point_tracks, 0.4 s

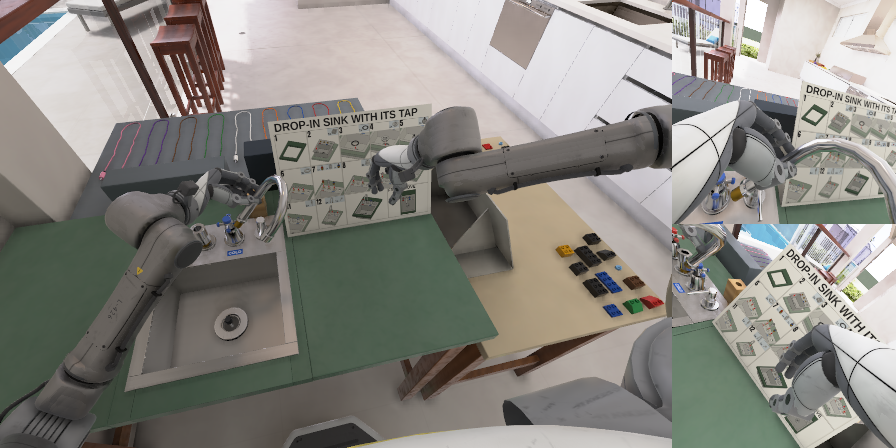R 113 -71 681, 1 64 77, -57 -63 53, 32, tips 15 26 134, 26 75 136, 7 75 136, -11 43 71. L -182 -65 656, 75 16 64, 32 76 -57, 12, tips 16 -36 134, 26 -64 135, 6 -65 135, -11 -64 131. Base. Head -12 50. Camera 1500, 0 -64 -77
0: (391.0, 148.9, 0.589)
1: (391.5, 198.8, 0.668)
2: (376.5, 185.8, 0.695)
3: (0.015, 0.026, 0.134)
4: (0.026, 0.075, 0.136)
5: (0.007, 0.075, 0.136)
6: (-0.011, 0.043, 0.071)
10: (196.3, 180.2, 0.579)
11: (254.2, 199.2, 0.647)
12: (251.9, 188.9, 0.665)
13: (0.016, -0.036, 0.134)
14: (0.026, -0.064, 0.135)
15: (0.006, -0.065, 0.135)
16: (-0.011, -0.064, 0.131)
base: (0.000, 0.000, 0.000)
head: (-0.210, 0.872)

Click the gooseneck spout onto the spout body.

0: (391.0, 149.0, 0.589)
1: (391.5, 198.8, 0.668)
2: (376.4, 185.8, 0.695)
4: (0.026, 0.074, 0.136)
6: (-0.011, 0.043, 0.070)
10: (137.9, 189.5, 0.587)
11: (203.7, 187.5, 0.625)
12: (202.9, 181.3, 0.637)
13: (0.020, -0.070, 0.118)
14: (0.023, -0.047, 0.127)
15: (0.006, -0.056, 0.131)
16: (-0.011, -0.060, 0.129)
head: (-0.212, 0.870)
